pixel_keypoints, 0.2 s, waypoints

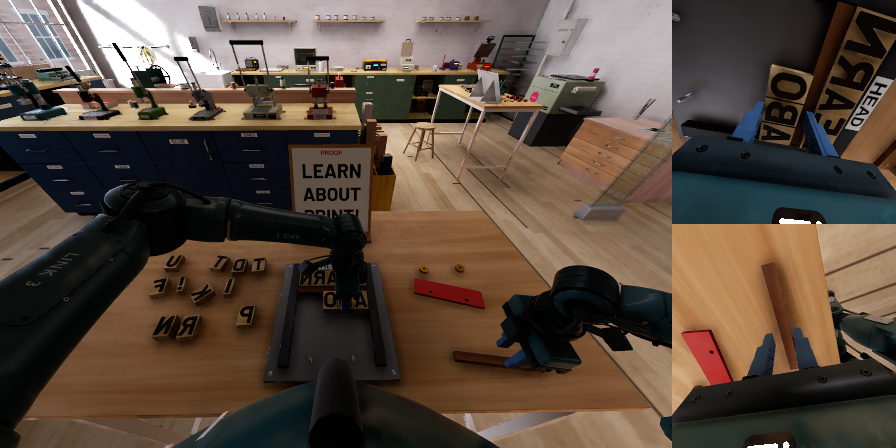R 342 255 443, 0 76 65, -12 64 -76, 27. L 23 178 552, 1 77 64, -1 -64 77, 55. Base. Head 0 40. Camera 534, 0 -77 -64

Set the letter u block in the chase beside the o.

R706648500 L468537507474569506472606507 B500500500 E498500
